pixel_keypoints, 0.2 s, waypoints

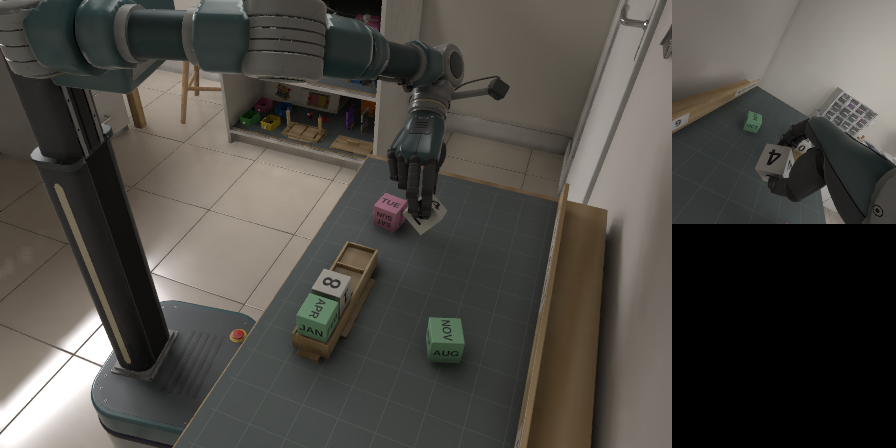R 137 -30 851, 1 94 34, -37 32 -88, 39, tips 15 16 124, 24 70 125, 6 70 125, -10 43 56, -22 42 51. Base. Camera 658, 1 -76 -66

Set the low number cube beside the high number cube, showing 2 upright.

R575360496581472481567482502t501518497i499492498m499493498r500500500l501500500 B500500500
